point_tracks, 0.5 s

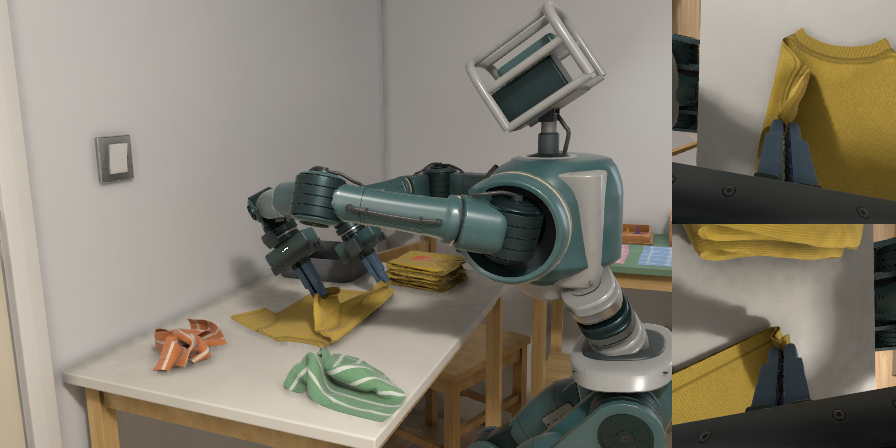R 107 127 1518, 52 85 -9, 72 -50 -48, 3. L -36 137 1324, 53 84 -10, -72 51 47, 4. Base. Camera 1237, -4 -98 -19
0: (354.0, 233.9, 1.529)
1: (377.3, 280.0, 1.524)
2: (384.9, 275.4, 1.512)
10: (286.8, 240.5, 1.336)
11: (313.1, 293.4, 1.330)
12: (321.7, 287.9, 1.318)
base: (0.000, 0.000, 0.000)

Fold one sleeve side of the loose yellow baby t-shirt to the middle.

0: (349.2, 243.0, 1.538)
1: (378.5, 285.3, 1.524)
2: (384.3, 280.4, 1.515)
10: (274.4, 259.6, 1.358)
11: (305.9, 308.6, 1.344)
12: (313.9, 301.4, 1.332)
